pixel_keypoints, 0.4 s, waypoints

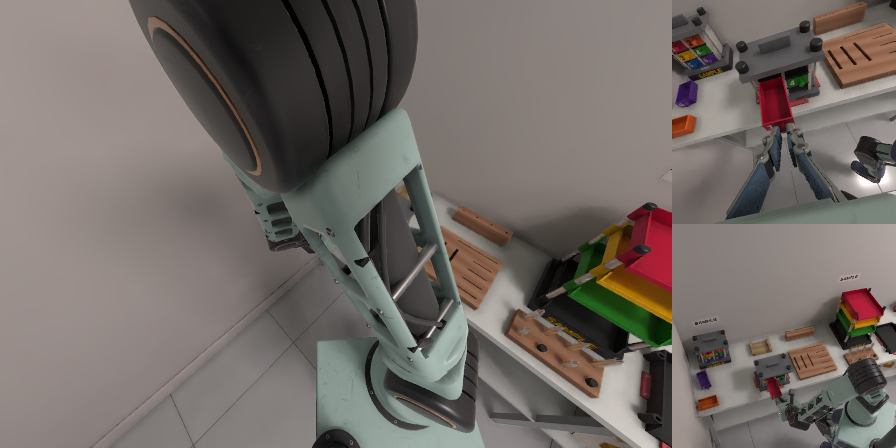R 25 36 686, 47 8 88, 72 55 -43, 11. Base. Camera 647, 0 -63 -78

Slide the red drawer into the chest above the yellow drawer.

R503494549517497538522501545 B500500500
